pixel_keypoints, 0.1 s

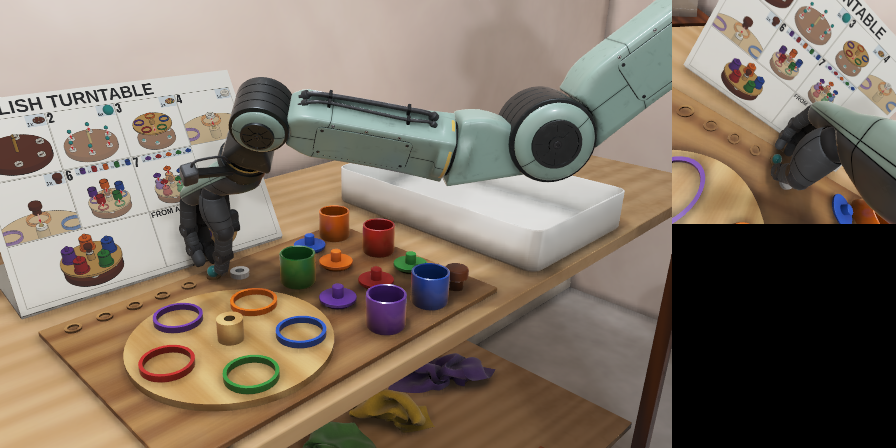R -179 50 943, 1 92 38, -62 -29 72, 23, tips 19 35 149, 31 78 150, 9 77 149, -13 49 80. Base. Camera 1245, -1 -92 -38

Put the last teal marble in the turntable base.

R371442504384565503370550503t500500500r500500500 B500500500
